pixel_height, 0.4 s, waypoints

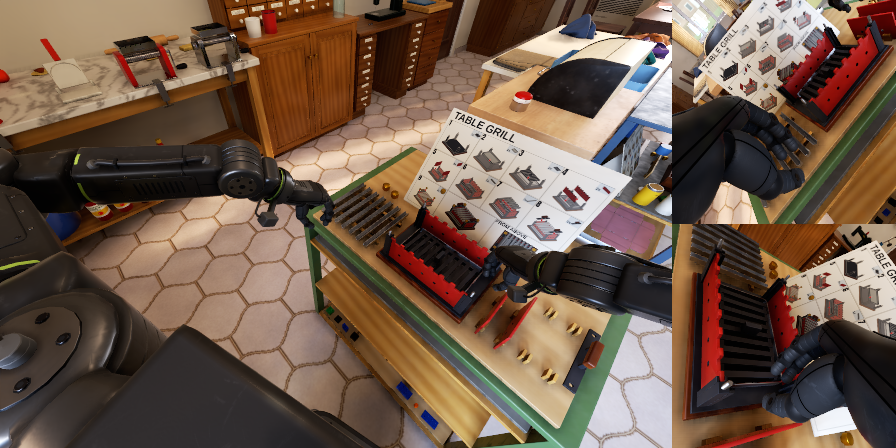R 316 482 275, 1 100 2, -6 -2 100, 18, tips 13 24 105, 20 54 106, 5 55 105, -9 34 55, -18 33 50. L -39 425 377, 9 99 4, -90 10 -43, 16, tips 13 -25 104, 20 -53 105, 5 -54 105, -8 -34 55, -18 -33 50. Base. Head 29 49. Camera 639, 0 75 66, 100 0 0

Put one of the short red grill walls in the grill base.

R531294161497443500499t500500500i500500500m500500501r500500500l500500499 L317221215500500500501t500499501l500500500 B500500500
